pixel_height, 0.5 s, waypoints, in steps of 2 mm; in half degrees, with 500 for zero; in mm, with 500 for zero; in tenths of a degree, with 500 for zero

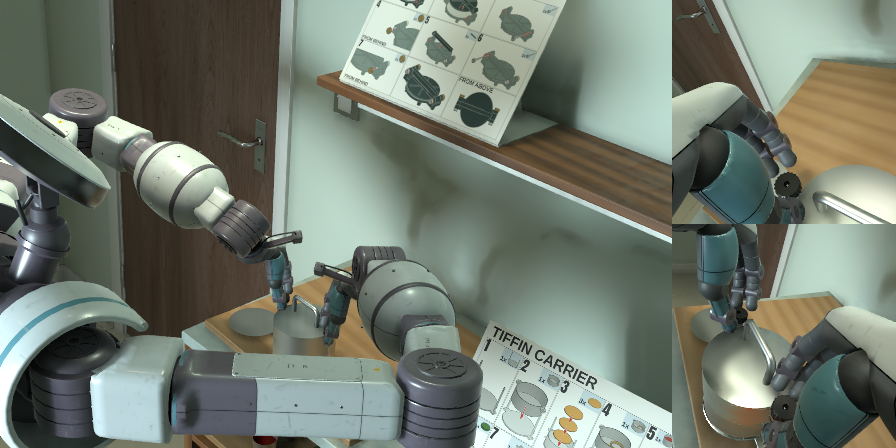R 60 1081 1609, -26 97 0, 5 1 100, 32, tips 22 32 153, 34 84 155, 9 84 155. L -42 1080 1725, 25 97 0, 0 -1 -100, 33, tips 22 -31 153, 34 -84 154, 9 -84 155. Base. Camera 2075, 3 47 88, 100 -7 0

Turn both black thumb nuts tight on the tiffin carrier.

R331329497500509500487t500505500i500494500m500491500 L281294497500517500486t499493500i500509500m500508500 B500500500
